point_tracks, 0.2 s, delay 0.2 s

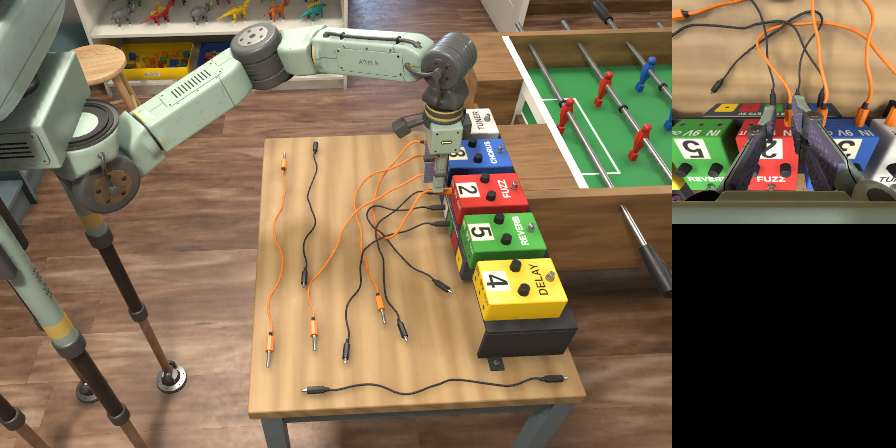R 189 -84 1033, 6 68 73, -4 -73 69, 19. Base. Camera 843, 0 -68 -73
0: (441.2, 126.2, 0.945)
1: (437.6, 185.1, 1.019)
2: (434.1, 171.2, 1.046)
base: (0.000, 0.000, 0.000)

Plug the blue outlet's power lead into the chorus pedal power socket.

0: (431.6, 150.1, 0.878)
1: (423.4, 215.1, 0.946)
2: (429.8, 193.7, 0.982)
